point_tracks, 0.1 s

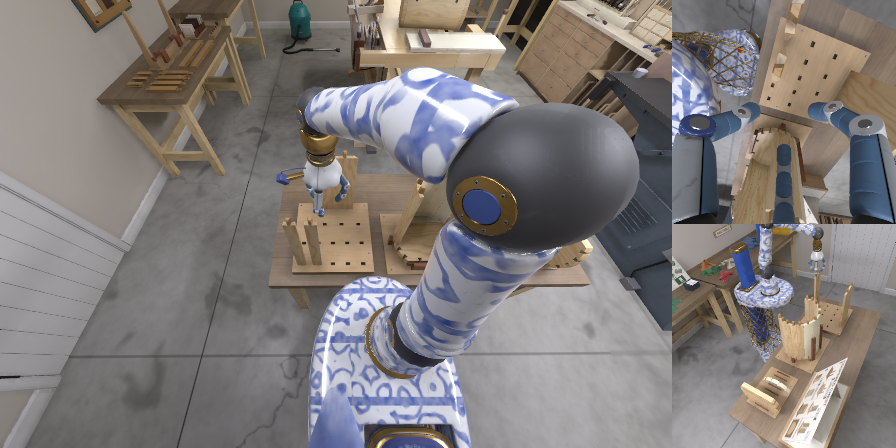R -31 -61 599, 0 53 85, 20 -83 52, 58, tips 0 -37 147, 32 19 146, -32 18 147. Base. Head 0 58. Camera 861, 0 -53 -85
0: (321.0, 167.0, 0.497)
1: (320.2, 212.0, 0.579)
2: (326.8, 189.2, 0.619)
3: (0.000, -0.037, 0.147)
4: (0.032, 0.019, 0.146)
5: (-0.032, 0.018, 0.147)
base: (0.000, 0.000, 0.000)
head: (0.001, 1.012)

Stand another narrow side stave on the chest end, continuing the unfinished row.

0: (305.5, 173.3, 0.504)
1: (309.0, 217.4, 0.584)
2: (311.5, 194.2, 0.626)
3: (0.000, -0.037, 0.146)
